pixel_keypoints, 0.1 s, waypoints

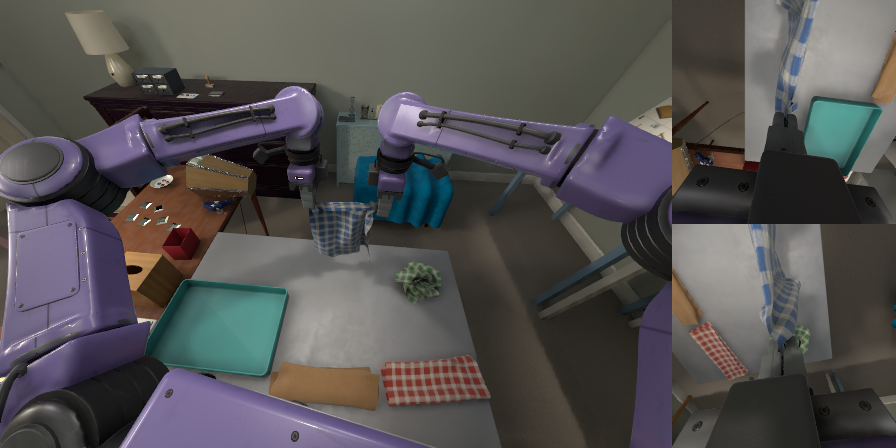R 114 -35 536, 0 66 75, 15 -74 65, 7. L -66 -55 553, 0 66 75, -15 74 -66, 2. Base. Camera 696, 0 -66 -75

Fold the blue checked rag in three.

R555413499546485495546470504 L467402499472469504474463495 B500500500
